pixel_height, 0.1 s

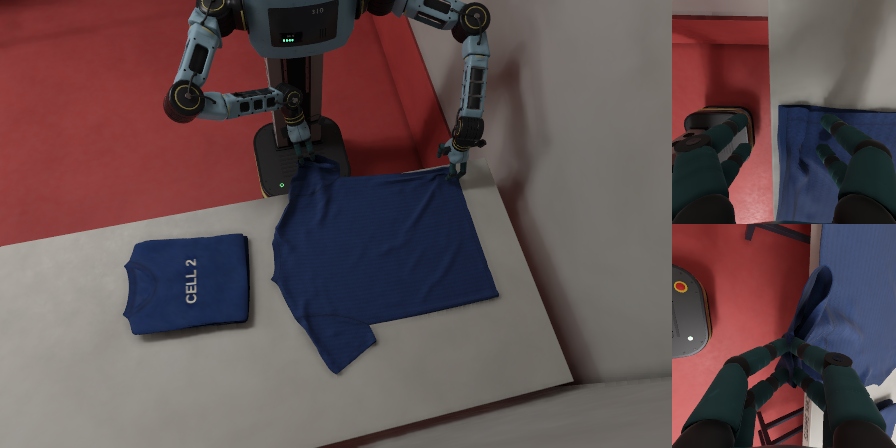R -32 1306 767, 25 88 -40, 20 -45 -87, 0, tips 18 -2 130, 19 10 132, -19 14 130, -19 -1 130. L 450 1335 764, 0 100 1, 23 1 -97, 75, tips 19 46 131, 19 -45 131, -19 -45 131, -19 45 131. Base. Camera 1362, 5 93 38, 100 -5 0

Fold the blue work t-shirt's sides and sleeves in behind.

R305155056t501524484i500461472m500466479r500532474 L447165020500500500501t500500500i500500500m500500500r500500500 B500500500
